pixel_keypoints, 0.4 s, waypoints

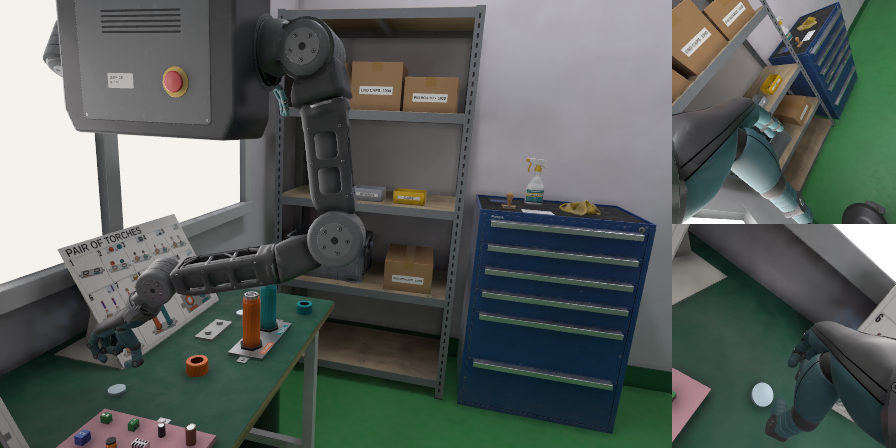R -449 291 905, -4 97 23, -96 -10 25, 28, tips 16 17 107, 16 76 108, 6 44 74, -10 40 66. L -216 -377 1482, -5 97 23, -77 11 -63, 96, tips 15 12 123, 21 -106 124, 4 -106 125, -13 -107 122. Base. Camera 563, 4 -97 -22

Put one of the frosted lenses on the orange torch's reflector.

R276633500291718499270711500t500500500i500500500m500500500r500500500 L436275500 B500500500
